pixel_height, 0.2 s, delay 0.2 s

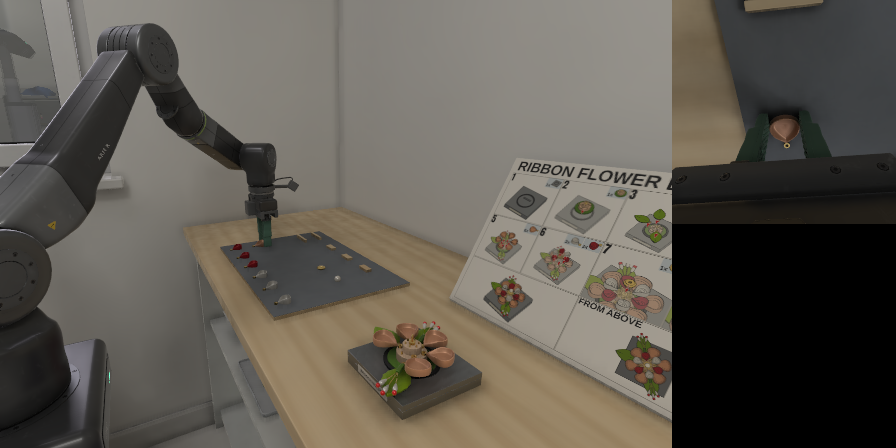R -198 324 1016, 0 100 0, 46 0 -89, 32. Base. Camera 346, 0 27 96, 100 1 0

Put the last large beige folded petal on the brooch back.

R264238025500500500497 B500500500
